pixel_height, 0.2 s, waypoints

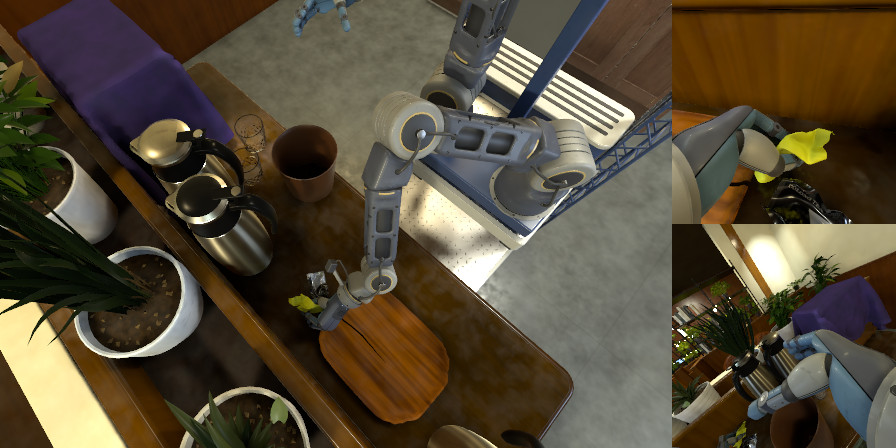R -45 474 622, -14 15 -98, -99 2 14, 81, tips 13 -10 103, 18 89 104, 3 90 105, -11 90 102. L -101 852 116, -74 66 16, 21 0 98, 4, tips 13 -22 104, 20 -38 104, 5 -38 104, -8 -34 54. Camera 877, -3 92 38, 100 3 0

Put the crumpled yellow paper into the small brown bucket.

R320024403 L307308048501500499496t499496500i499503499m500501500r500500498
